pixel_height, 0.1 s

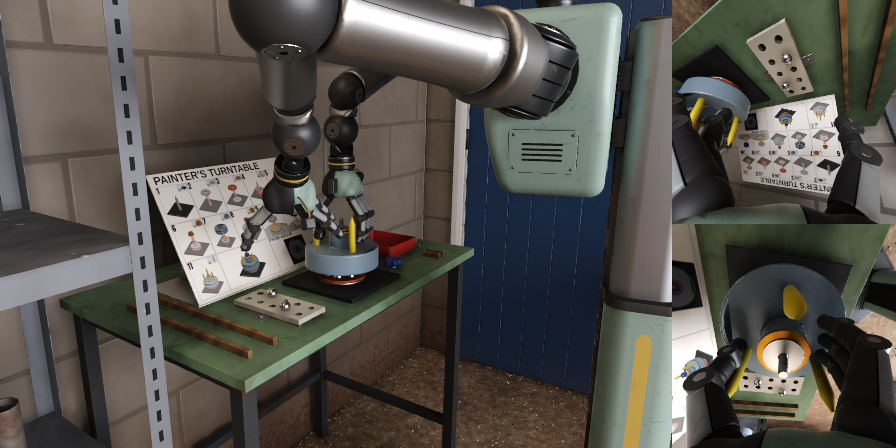R 11 306 1169, 0 100 0, 91 0 -42, 84, tips 0 -54 145, 23 45 146, 0 48 147, -23 45 146. L -101 256 944, -16 85 50, -93 4 -38, 122, tips 0 71 145, 23 -102 129, 0 -69 147, -23 -102 129. Base. Camera 425, 0 24 97, 100 1 0

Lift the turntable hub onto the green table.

R342232119500500500491t500505500i500495500m500495500r500495500 L283237169500500500501t500500500i500500500m500500500r500500500 B500500500
